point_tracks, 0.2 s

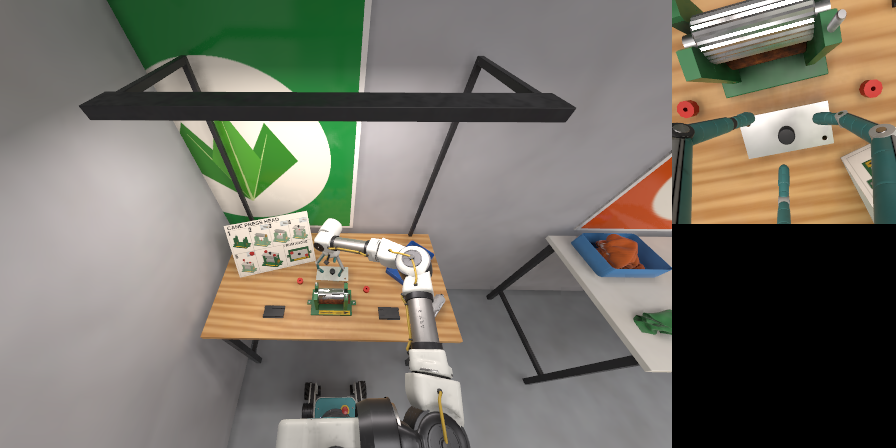R -21 227 1134, 0 70 72, -72 -50 49, 84, tips 0 -49 200, 42 24 199, -42 24 200. Base. Camera 1115, 0 -65 -76
0: (330.5, 253.7, 1.048)
1: (338.4, 274.1, 1.109)
2: (323.8, 261.8, 1.160)
3: (0.000, -0.049, 0.200)
4: (0.042, 0.024, 0.199)
5: (-0.042, 0.024, 0.200)
base: (0.000, 0.000, 0.000)

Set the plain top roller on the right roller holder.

0: (330.4, 253.7, 1.015)
1: (337.0, 277.3, 1.063)
2: (324.9, 262.2, 1.129)
4: (0.043, 0.025, 0.199)
5: (-0.044, 0.025, 0.200)
